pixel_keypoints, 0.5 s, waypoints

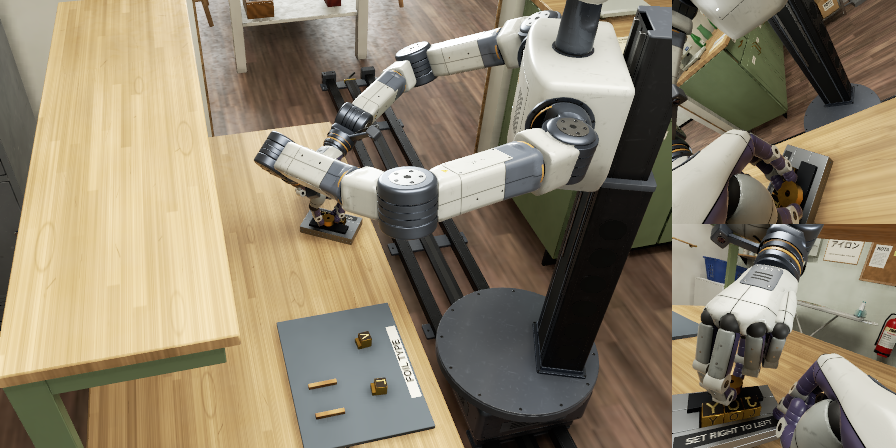R -47 -41 1518, -6 99 11, -80 1 -59, 0, tips 21 44 80, 17 51 125, 6 43 74, -10 40 66, -23 38 60. L -15 -15 1459, 0 74 67, -85 35 -39, 19, tips 14 -27 124, 24 -61 126, 5 -62 125, -10 -43 56, -22 -42 51. Base. Camera 1004, 0 -75 -66

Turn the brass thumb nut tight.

R481394503482474504474474504t500500500i499500499m500500500r500500500l500500501 L491422500486487507497491492t502486497i498510497m501507498r500500500l501501501 B500500500
